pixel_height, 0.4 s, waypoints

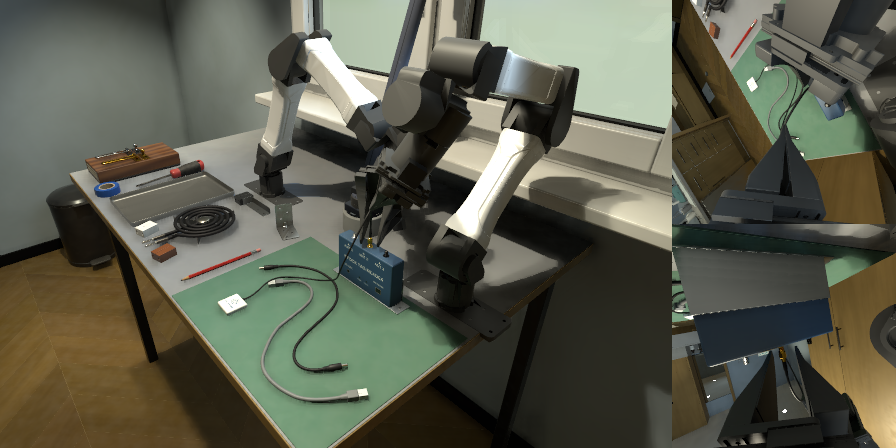R 58 405 663, -34 34 -88, 93 -1 -37, 28. L 58 314 619, -51 86 3, 85 51 -12, 0. Camera 513, 0 49 87, 100 1 0

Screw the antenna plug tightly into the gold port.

R375238103503463500501 L373203199500500500500
